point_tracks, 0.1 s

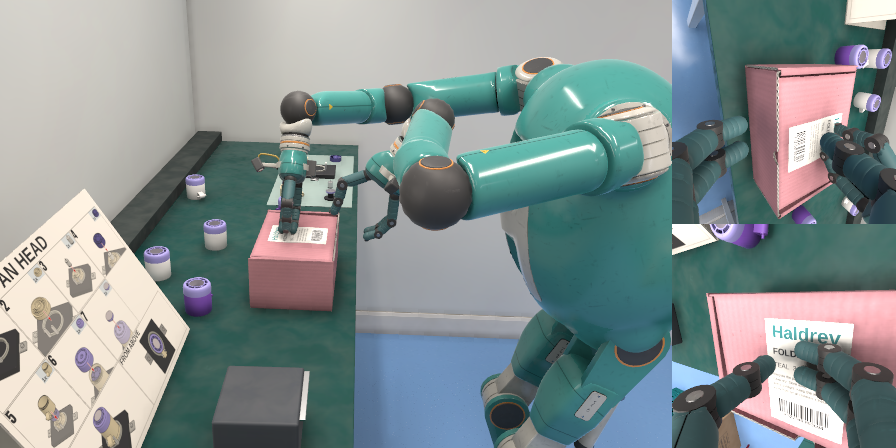R -96 3 1211, -9 99 -7, 0 7 100, 15, tips 0 -16 146, 12 17 147, -12 15 147. L 33 -8 1140, -58 73 36, -81 -56 -15, 59, tips 0 39 146, 12 -38 147, -12 -37 146. Base. Camera 607, 2 -92 -39
0: (292.0, 164.4, 1.219)
1: (285.6, 223.7, 1.193)
2: (287.0, 224.9, 1.228)
3: (0.000, -0.016, 0.146)
4: (0.012, 0.017, 0.147)
5: (-0.012, 0.015, 0.147)
10: (392.0, 169.4, 1.096)
11: (335.2, 206.5, 1.133)
12: (369.7, 230.7, 1.146)
13: (0.000, 0.039, 0.146)
14: (0.012, -0.038, 0.147)
15: (-0.012, -0.037, 0.146)
base: (0.000, 0.000, 0.000)

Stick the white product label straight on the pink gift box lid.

0: (302.3, 167.3, 1.221)
1: (295.5, 226.5, 1.192)
2: (296.6, 227.8, 1.233)
4: (0.012, 0.023, 0.149)
5: (-0.012, 0.021, 0.149)
10: (402.5, 168.5, 1.043)
11: (342.7, 207.8, 1.081)
12: (379.3, 233.1, 1.093)
14: (0.012, -0.038, 0.146)
